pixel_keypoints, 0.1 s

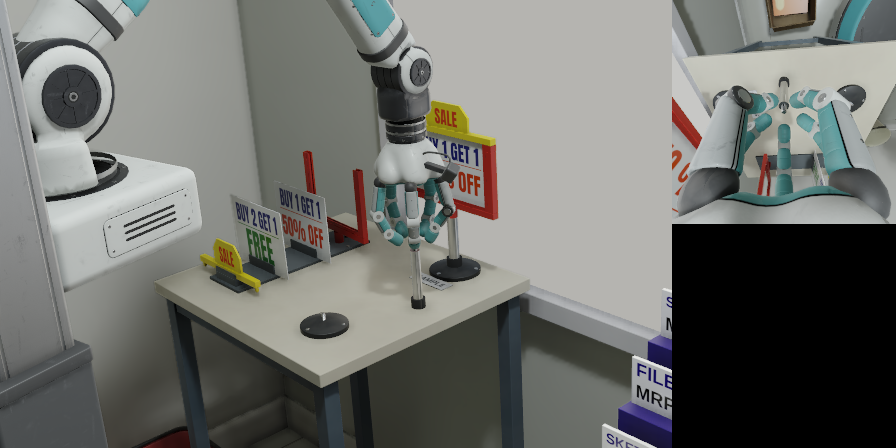R 117 14 1571, 9 93 35, -94 -4 35, 33, tips 0 -24 146, 23 -7 147, 15 20 147, -14 20 147, -23 -7 147. Base. Camera 707, -9 -93 -36

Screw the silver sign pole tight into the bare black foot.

R572424507592536507562534506t500505500i495501500m497496500r503496500l505501500
